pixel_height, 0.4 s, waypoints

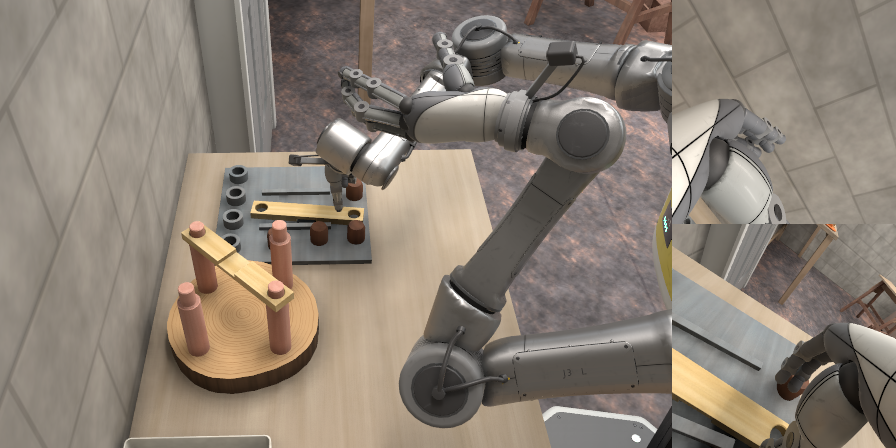R 6 941 1082, 0 100 0, 10 0 100, 57, tips 13 14 134, 26 87 136, 7 88 136, -11 44 71. L 70 419 718, -44 -11 89, 88 -24 41, 104, tips 9 10 133, 25 -112 135, 6 -113 135, -11 -113 131. Camera 1024, 0 69 72, 100 0 0

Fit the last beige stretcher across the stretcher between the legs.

R337202054500500500493t501505500i500495500m500495500r500500500 L395058605
